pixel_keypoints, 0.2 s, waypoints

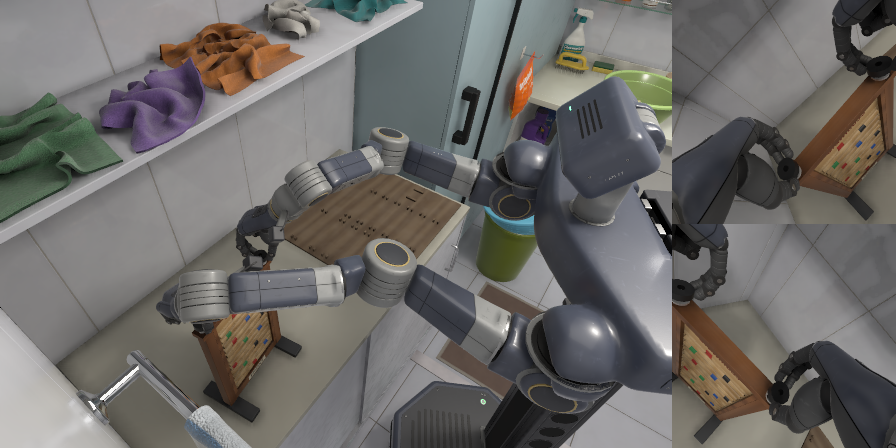R -165 65 943, 0 71 70, -97 -18 18, 24, tips 14 26 125, 24 66 125, 6 64 125, -9 42 56, -22 42 51. L -255 183 823, 0 71 71, 71 50 -50, 24, tips 15 -27 124, 24 -65 124, 6 -66 125, -10 -42 56, -22 -42 51. Base. Camera 1852, 0 -71 -70

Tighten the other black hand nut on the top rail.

R416484500435543506411545494t499498499i500504500m500504500r500500500l501499500 L350585502375650505355636496t501502499i500496500m500496500r499500500l501500501 B500500500
